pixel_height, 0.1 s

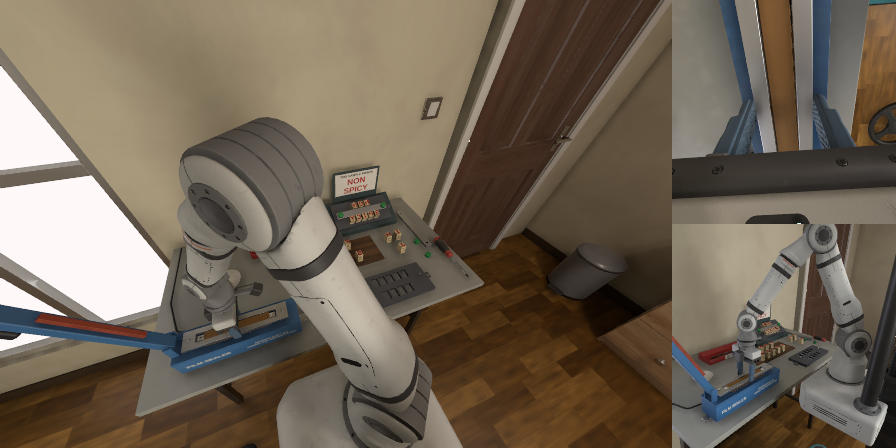R -278 630 277, -1 100 0, 34 1 -94, 51. Base. Camera 724, 0 67 74, 100 0 0

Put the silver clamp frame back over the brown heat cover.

R236323090500500500490 B500500500
